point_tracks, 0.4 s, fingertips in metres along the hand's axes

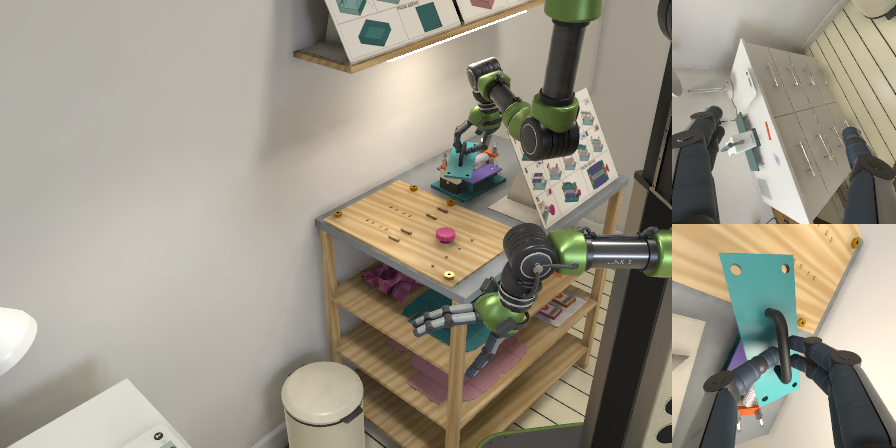R 367 -217 1853, -39 64 66, -88 -48 -4, 7, tips 0 -12 145, 12 12 146, -12 12 146. L 197 221 1142, -73 59 35, 69 61 39, 126, tips 0 75 145, 12 -74 147, -12 -74 147. Base. Camera 996, -6 -85 -52
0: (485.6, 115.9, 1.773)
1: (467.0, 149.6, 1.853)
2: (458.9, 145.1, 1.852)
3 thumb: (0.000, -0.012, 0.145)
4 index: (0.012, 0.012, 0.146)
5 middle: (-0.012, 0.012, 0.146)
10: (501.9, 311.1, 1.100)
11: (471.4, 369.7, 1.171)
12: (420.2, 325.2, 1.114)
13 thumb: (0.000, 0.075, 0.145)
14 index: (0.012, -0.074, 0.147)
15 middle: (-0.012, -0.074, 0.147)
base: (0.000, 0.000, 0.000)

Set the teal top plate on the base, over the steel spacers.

0: (487.1, 105.2, 1.820)
1: (470.8, 137.1, 1.908)
2: (465.4, 133.1, 1.912)
3 thumb: (0.000, -0.003, 0.141)
4 index: (0.012, 0.004, 0.144)
5 middle: (-0.012, 0.005, 0.143)
10: (501.9, 311.1, 1.100)
11: (471.5, 369.7, 1.171)
12: (420.2, 325.3, 1.114)
